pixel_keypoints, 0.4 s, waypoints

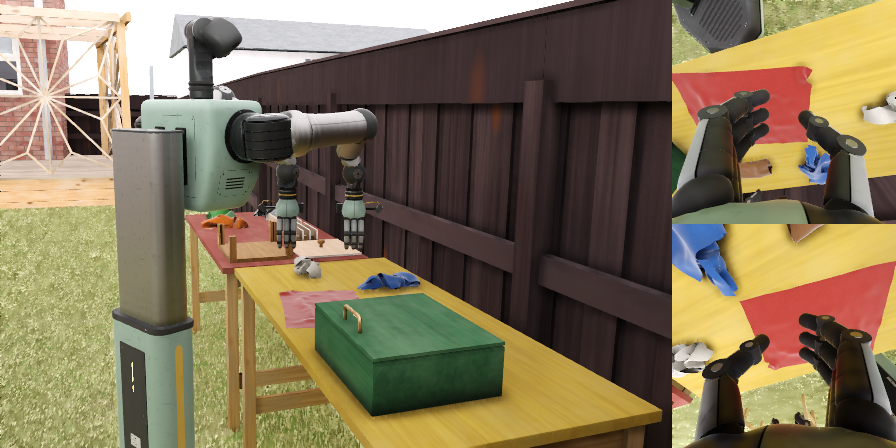R 58 62 2099, -1 98 18, 1 18 -98, 34, tips 0 -26 145, 23 25 147, 0 25 147, -23 25 146. L -163 59 2108, -2 98 17, -1 -17 98, 34, tips 0 26 145, 23 -25 147, 0 -25 146, -23 -25 146. Base. Camera 634, 1 -98 -18

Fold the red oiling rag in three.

R517473500516525498516529502t500501500i500499500m500500500r500500500 L451472500451522502450528498t500500500i500500500m500501500r500500500 B486416566
